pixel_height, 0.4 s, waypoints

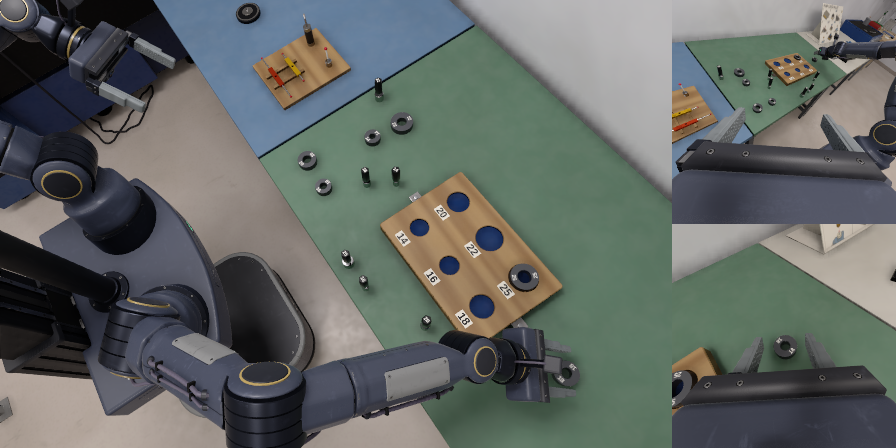R 277 857 57, 80 60 -6, -7 0 -100, 60. L -413 615 540, 82 49 -30, -22 -22 -95, 110. Base. Camera 925, -12 92 37, 99 13 0

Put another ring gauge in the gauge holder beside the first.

R566371027500500500500 L152081311 B500500500
